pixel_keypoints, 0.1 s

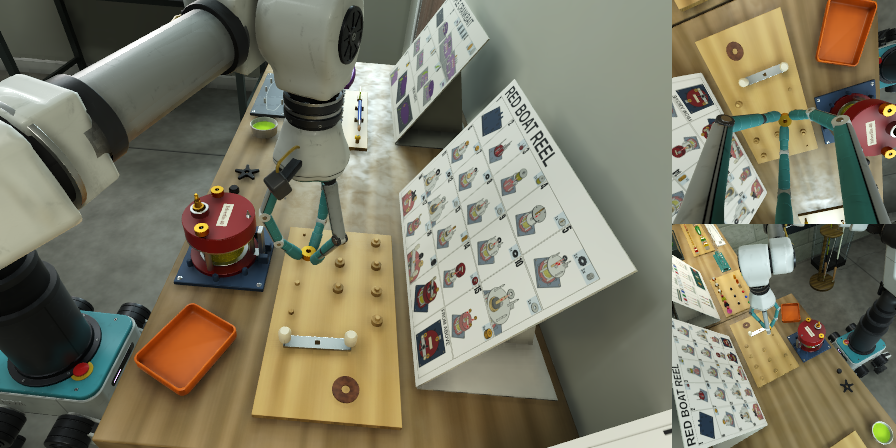R -36 38 559, -6 73 68, -62 -56 55, 15, tips 0 -12 199, 13 7 199, -12 7 199. Base. Camera 530, 6 -73 -68

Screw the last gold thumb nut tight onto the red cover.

R455376476463494493450488466t500506498i490494496m509495497 B500500500
